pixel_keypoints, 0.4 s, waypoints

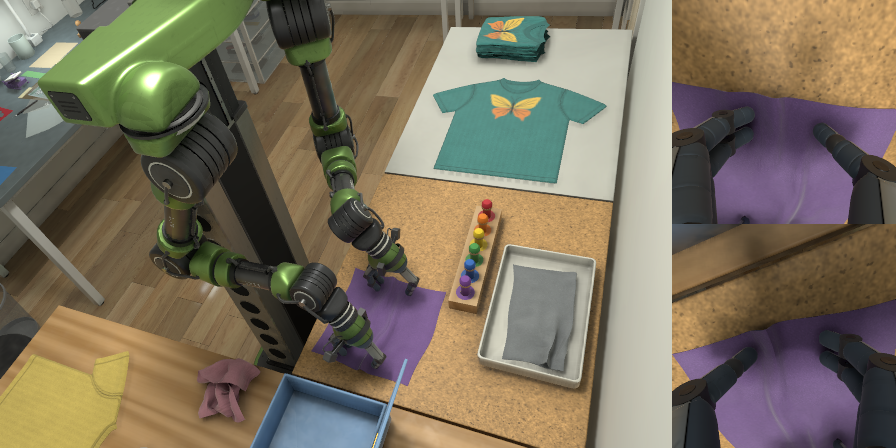R 56 292 1198, 20 65 74, -80 -33 50, 61, tips 0 -36 145, 12 42 146, -12 43 146. L 138 150 1299, 20 65 74, 89 19 -41, 59, tips 0 38 146, 12 -37 146, -12 -38 147. Camera 1096, -20 -65 -73

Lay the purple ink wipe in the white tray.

R515655502533703509515688495t500517498i500483499m500483499 L550548502570598503542588501t500497500i500501500m500503500
